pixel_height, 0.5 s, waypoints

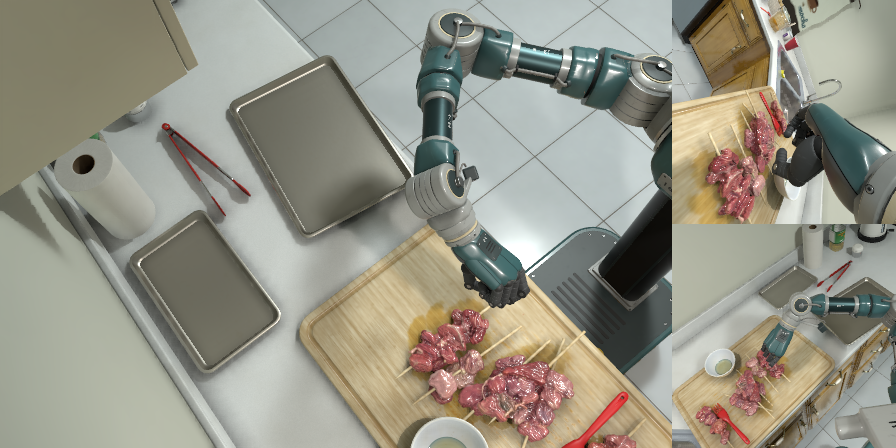R 160 1059 322, -4 90 -44, 88 -17 -44, 9, tips 18 30 107, 18 64 108, 6 43 74, -10 40 66, -21 39 60. Camera 1248, -8 91 40, 100 9 0

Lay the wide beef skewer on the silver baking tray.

R495314146506536438501t500500500i500500500m500500500r500500499l500500500
